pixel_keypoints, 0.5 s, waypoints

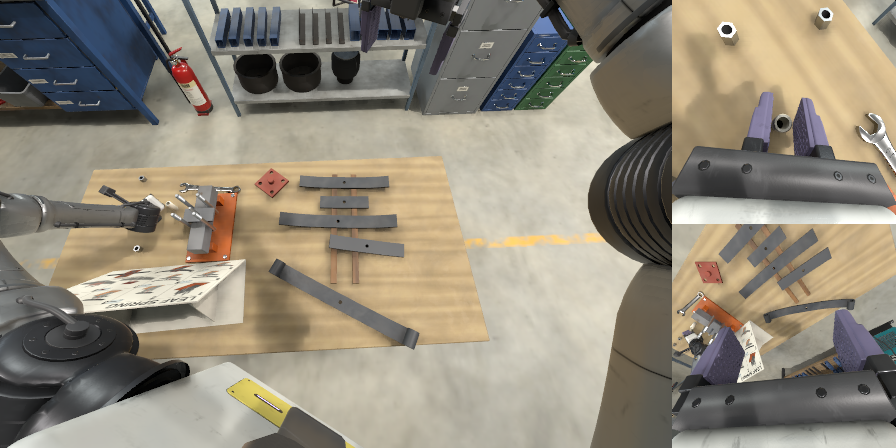R 96 -250 340, 0 38 93, 89 43 -17, 94. L -640 -60 810, -57 -24 79, 67 -68 28, 24. Base. Camera 1595, 0 -38 -93

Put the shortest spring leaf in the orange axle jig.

R605099512 L306481488315463491301479487 B500500500
